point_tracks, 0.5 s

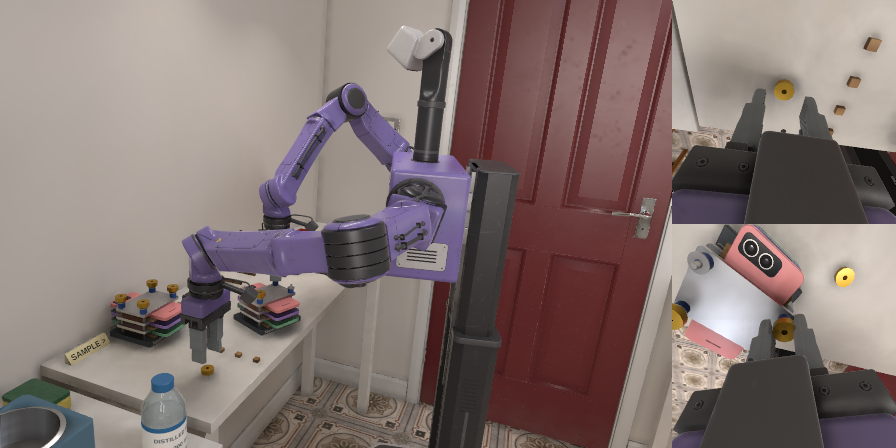R -153 127 1235, -6 96 26, -13 -27 95, 24. L -255 250 961, -6 96 27, 37 -23 90, 40. Base. Camera 566, 6 -96 -27
0: (276.0, 227.4, 1.203)
1: (274.7, 276.0, 1.214)
2: (274.5, 269.7, 1.256)
10: (205.5, 293.3, 0.929)
11: (214.8, 342.5, 0.988)
12: (196.6, 356.4, 0.934)
base: (0.000, 0.000, 0.000)

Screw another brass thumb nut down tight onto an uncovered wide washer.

0: (276.3, 227.2, 1.202)
1: (284.2, 274.5, 1.225)
2: (265.4, 270.5, 1.243)
10: (205.6, 293.3, 0.929)
11: (214.9, 342.5, 0.988)
12: (196.6, 356.4, 0.934)
